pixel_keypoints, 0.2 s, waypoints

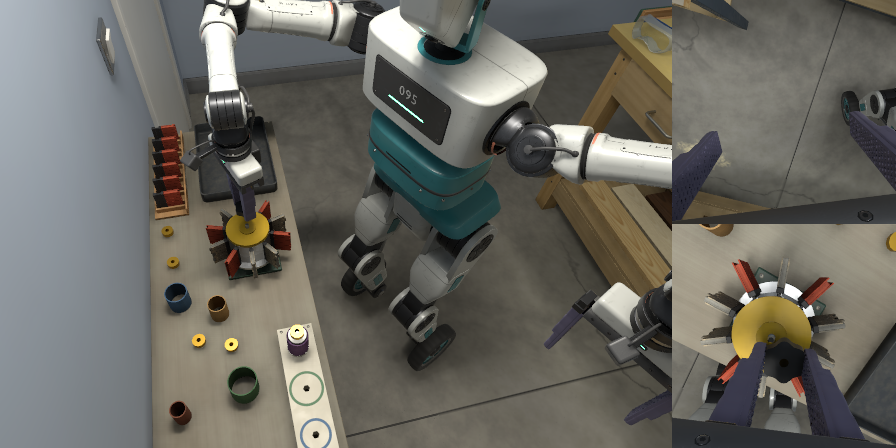R -191 -35 1012, -4 60 80, -56 -68 48, 36. L 374 221 706, -4 60 80, -62 -65 45, 128. Base. Camera 1812, 4 -60 -80

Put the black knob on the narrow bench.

R400398514408471512407446512 L797676500 B500500500
